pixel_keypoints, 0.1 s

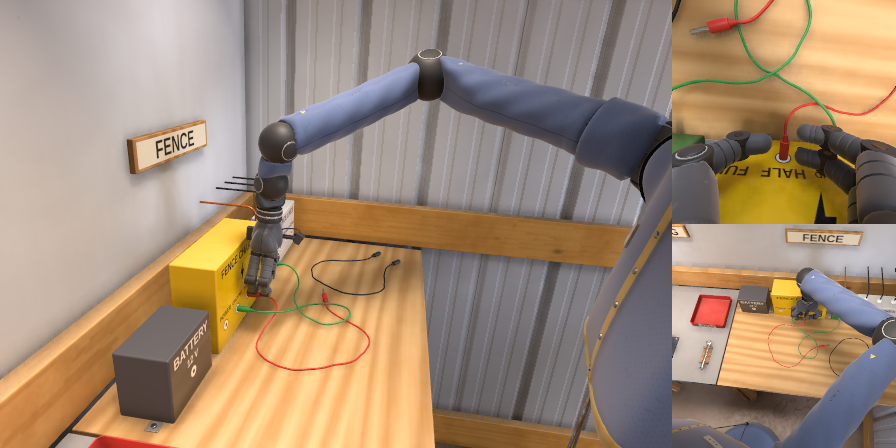R -175 156 1078, -12 94 33, -12 31 -94, 26, tips 0 -25 159, 15 24 160, -15 24 160. Base. Camera 595, 5 -94 -34

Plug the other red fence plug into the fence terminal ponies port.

R444510500442574497437584504t500500500i500500500m500500500 B500500500
